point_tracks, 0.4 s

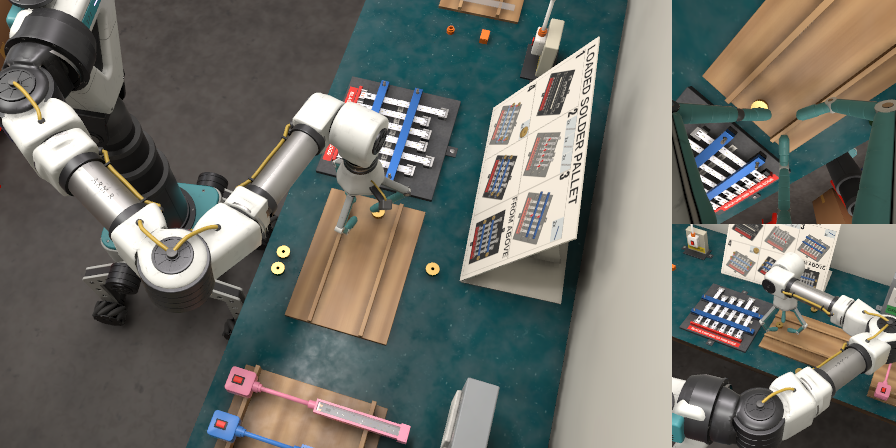R 48 -16 1386, 3 46 89, -100 4 1, 38, tips 0 -25 167, 21 13 167, -22 13 167. Base. Camera 1253, -4 -46 -89
0: (359.4, 184.6, 1.279)
1: (373.6, 214.5, 1.385)
2: (344.7, 215.5, 1.386)
3: (0.000, -0.025, 0.167)
4: (0.021, 0.013, 0.167)
5: (-0.022, 0.013, 0.167)
base: (0.000, 0.000, 0.000)

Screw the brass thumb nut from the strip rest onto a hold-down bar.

0: (378.5, 178.3, 1.283)
1: (391.1, 205.1, 1.392)
2: (363.5, 212.7, 1.387)
4: (0.022, 0.013, 0.167)
